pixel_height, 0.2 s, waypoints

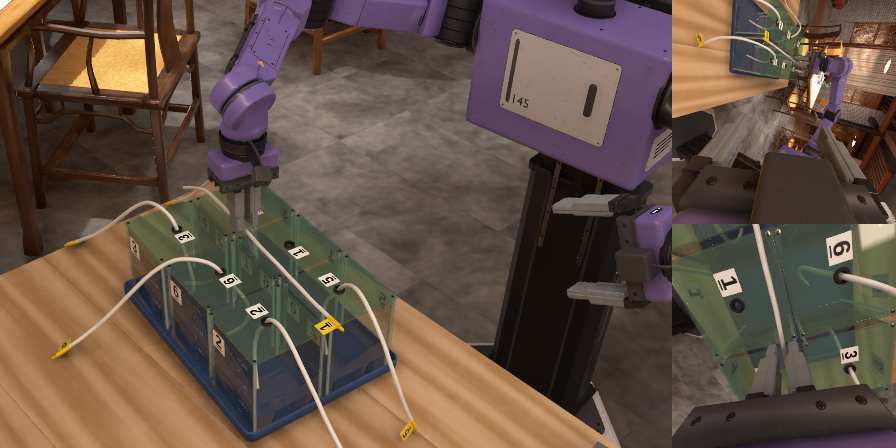R -102 800 1112, 0 100 0, -84 0 -54, 14. L 309 612 818, -65 44 62, -27 -89 36, 94. Camera 966, 3 59 81, 100 -5 0

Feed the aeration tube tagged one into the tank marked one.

R243222158500500500500 L574248354
